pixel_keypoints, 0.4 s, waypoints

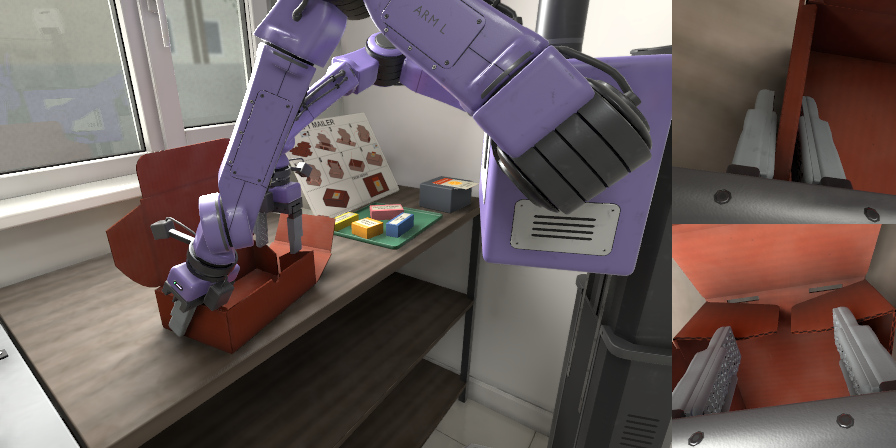R -115 37 786, 3 94 35, 89 13 -44, 70. L -240 155 627, -45 76 46, 49 -23 84, 17. Base. Camera 382, -4 -94 -35

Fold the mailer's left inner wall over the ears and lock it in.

R436444504422526505462537502 L375578514362646519334667492 B500500500
